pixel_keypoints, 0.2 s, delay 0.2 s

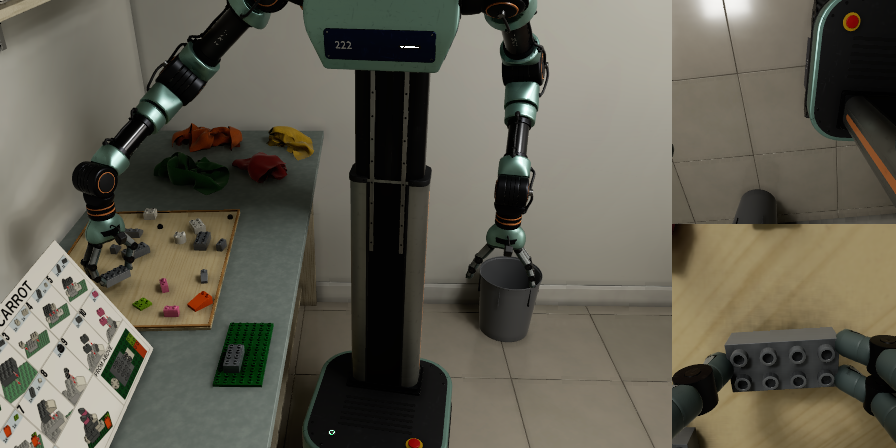R -516 110 1507, 1 88 48, -65 37 -66, 57, tips 0 -38 145, 12 37 146, -12 37 146. L 405 129 1593, 2 87 49, -98 -9 19, 126, tips 0 75 145, 12 -74 147, -12 -74 147. Base. Camera 1681, -2 -87 -49

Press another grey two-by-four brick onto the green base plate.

R291519458310579459290599459t500529492i500477495m500477495 L668514500633572500693581500 B500500500
